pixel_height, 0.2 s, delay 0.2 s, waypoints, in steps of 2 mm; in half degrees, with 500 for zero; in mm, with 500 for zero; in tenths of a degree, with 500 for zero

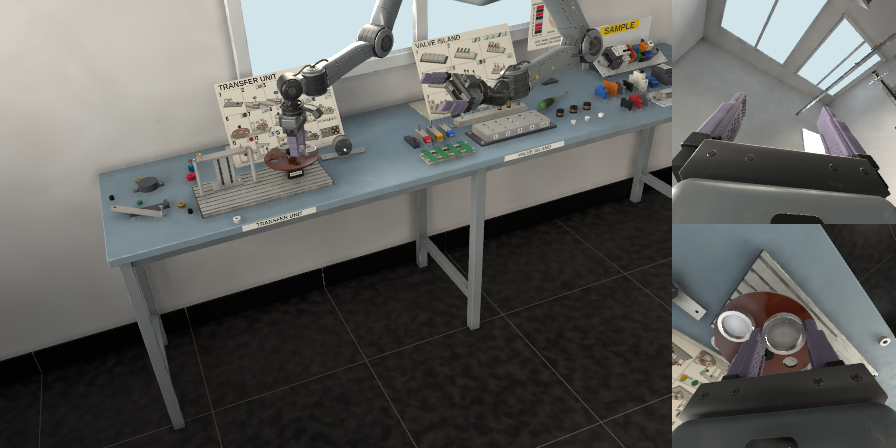R -202 907 1851, 0 100 2, -27 2 -96, 53. L 197 630 1541, -82 -28 -50, 37 40 -84, 94. Base. Camera 1871, -5 55 84, 100 9 0

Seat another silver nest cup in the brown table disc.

R294155470498499500490 L435091620500500500500 B500500500
